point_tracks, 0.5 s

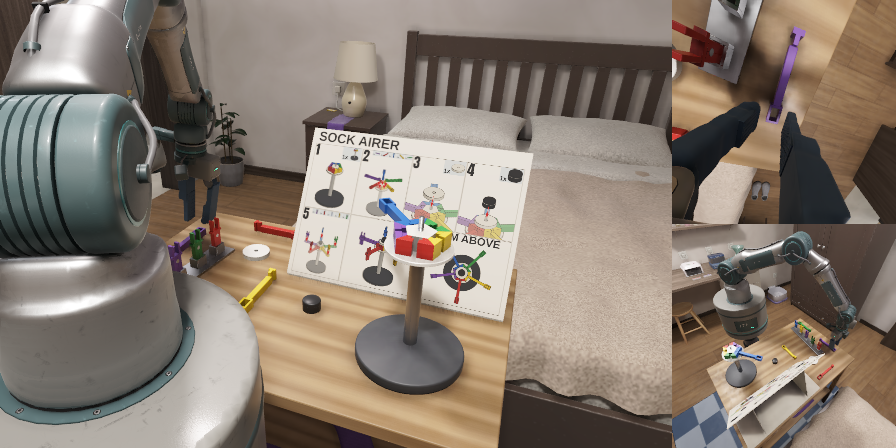R -325 -21 1130, -12 88 46, -94 -25 22, 31. Camera 543, 1 -90 -44
0: (190.4, 163.9, 1.075)
1: (200.9, 216.3, 1.125)
2: (181.1, 210.8, 1.136)

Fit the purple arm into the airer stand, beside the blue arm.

0: (191.0, 166.7, 1.079)
1: (201.4, 218.8, 1.129)
2: (181.7, 213.2, 1.140)
